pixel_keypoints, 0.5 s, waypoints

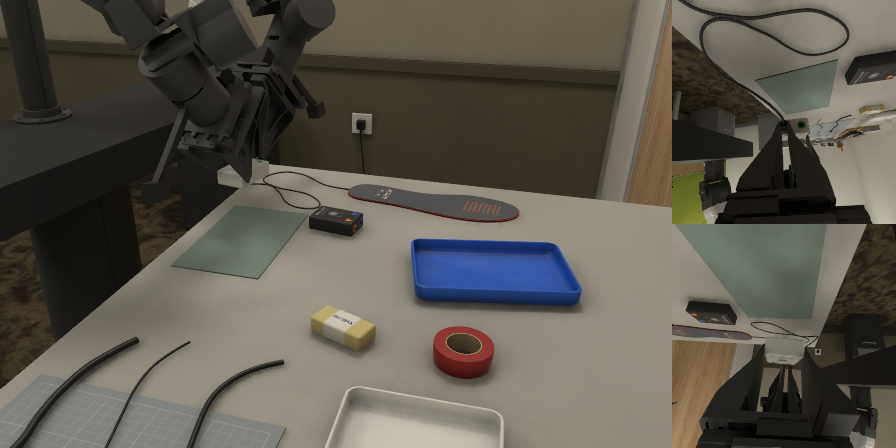R -137 -68 812, 33 38 87, -89 -18 42, 41. L -107 -105 887, -30 91 -30, 89 16 -43, 7. Camera 1129, 0 -90 -43

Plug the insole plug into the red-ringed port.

R347352500412426503380418497 L448286495429394497418392494
